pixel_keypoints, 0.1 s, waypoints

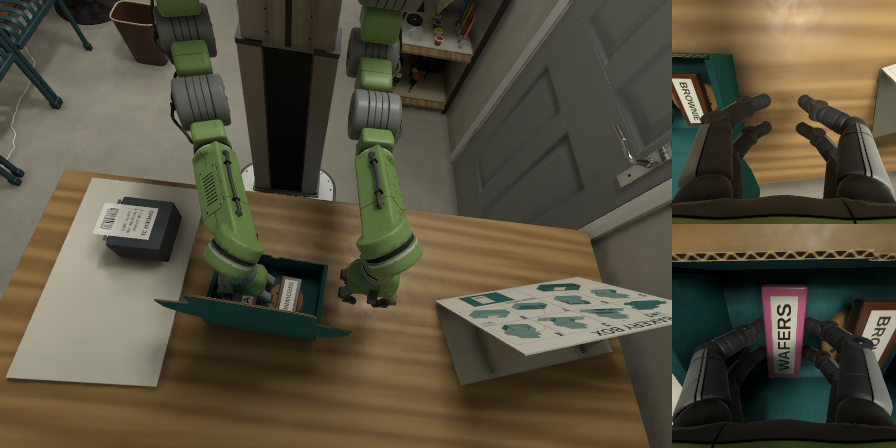R -199 154 791, -13 43 89, 98 17 6, 40, tips 18 -27 146, 18 29 146, -18 28 146, -18 -28 146. L 60 144 728, -7 44 89, 99 15 0, 29, tips 18 23 146, 18 -22 146, -18 -23 147, -18 23 146. Base. Camera 1637, 13 -43 -89

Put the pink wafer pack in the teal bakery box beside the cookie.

R407575500398596500426602500t500499500i500502500m500502500r500498500 L537574500537604500517598499t500499500i500500500m500500500r500500500 B499499500
